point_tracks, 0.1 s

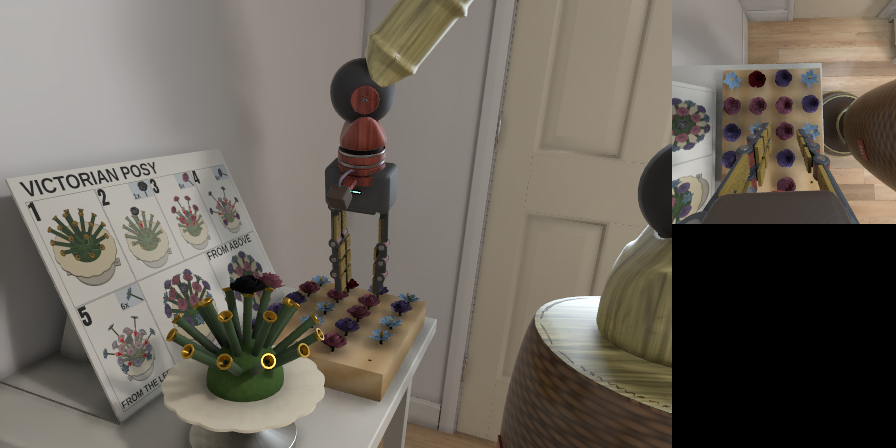R 36 79 808, 1 89 46, 94 15 -31, 41. Base. Camera 390, 7 -97 -25
0: (360.1, 203.2, 0.752)
1: (340.2, 271.5, 0.817)
2: (378.6, 278.8, 0.798)
base: (0.000, 0.000, 0.000)

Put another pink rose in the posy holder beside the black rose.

0: (360.5, 208.7, 0.754)
1: (340.7, 275.7, 0.821)
2: (378.9, 283.5, 0.801)
